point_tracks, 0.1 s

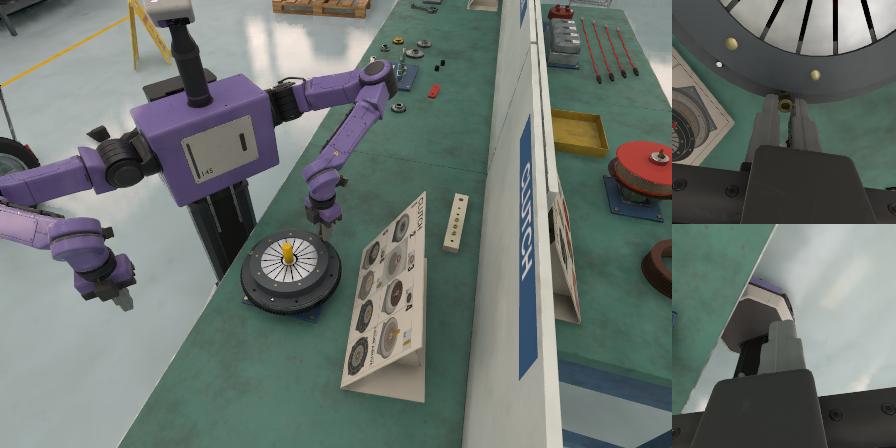R -451 169 842, 3 68 73, -91 32 -26, 0. L -32 26 1102, 2 68 73, -68 -53 52, 12. Base. Camera 927, -2 -69 -73
0: (99.4, 268.4, 0.754)
1: (130.3, 299.9, 0.844)
2: (120.5, 303.3, 0.839)
10: (321.7, 201.4, 1.014)
11: (320.0, 229.3, 1.110)
12: (327.5, 235.4, 1.093)
base: (0.000, 0.000, 0.000)

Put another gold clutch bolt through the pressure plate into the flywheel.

0: (99.5, 268.3, 0.754)
1: (130.4, 299.8, 0.844)
2: (120.6, 303.2, 0.839)
10: (321.8, 205.1, 1.027)
11: (321.6, 233.8, 1.118)
12: (326.2, 237.5, 1.108)
